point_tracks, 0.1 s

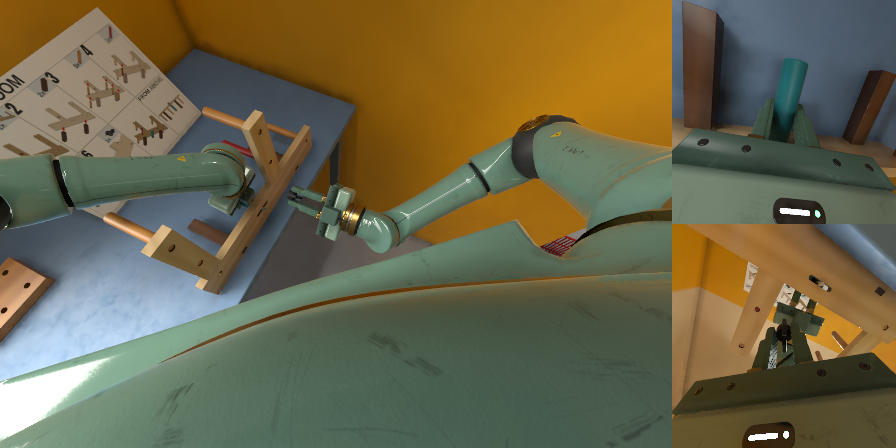R -88 -61 564, -91 -37 19, -29 89 34, 20. L -247 -64 652, -20 15 97, 42 -88 22, 26. Base. Camera 631, 2 -39 -92
0: (345.0, 215.2, 0.542)
1: (297.7, 187.0, 0.557)
2: (293.3, 203.8, 0.571)
10: (229.8, 184.1, 0.535)
11: (243.5, 190.3, 0.657)
12: (234.5, 205.8, 0.646)
base: (0.000, 0.000, 0.000)

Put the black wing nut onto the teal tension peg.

0: (340.4, 222.2, 0.564)
1: (293.6, 197.4, 0.577)
2: (292.4, 208.0, 0.595)
10: (230.3, 184.3, 0.535)
11: (243.0, 192.0, 0.655)
12: (235.8, 204.3, 0.647)
